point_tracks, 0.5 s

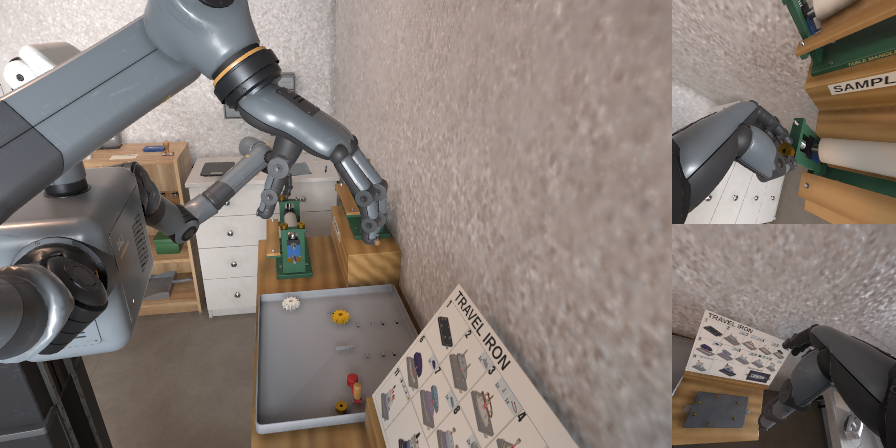R -19 -12 445, -1 90 44, 98 10 -18, 96, tips 17 -13 122, 29 106 123, 6 107 125, -18 107 121. L -197 -102 1521, -2 90 43, -66 32 -68, 16, tips 17 -29 123, 25 -61 125, 6 -61 124, -13 -40 59. Base. Camera 775, 1 -90 -44
0: (316.7, 96.2, 0.392)
1: (266.1, 206.8, 0.456)
2: (371.5, 217.6, 0.435)
3: (0.017, -0.013, 0.122)
4: (0.029, 0.106, 0.123)
5: (0.006, 0.107, 0.125)
6: (-0.018, 0.107, 0.121)
10: (279.5, 163.4, 1.468)
11: (277.2, 196.4, 1.508)
12: (284.5, 193.7, 1.533)
13: (0.017, -0.029, 0.123)
14: (0.025, -0.061, 0.125)
15: (0.006, -0.061, 0.124)
16: (-0.013, -0.040, 0.059)
base: (0.000, 0.000, 0.000)

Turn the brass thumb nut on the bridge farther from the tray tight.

0: (316.1, 96.0, 0.392)
1: (265.6, 206.7, 0.456)
2: (371.1, 217.5, 0.434)
10: (279.0, 163.2, 1.468)
11: (277.8, 194.6, 1.522)
12: (283.1, 195.2, 1.518)
13: (0.019, -0.045, 0.118)
14: (0.024, -0.051, 0.121)
15: (0.006, -0.053, 0.121)
16: (-0.013, -0.042, 0.057)
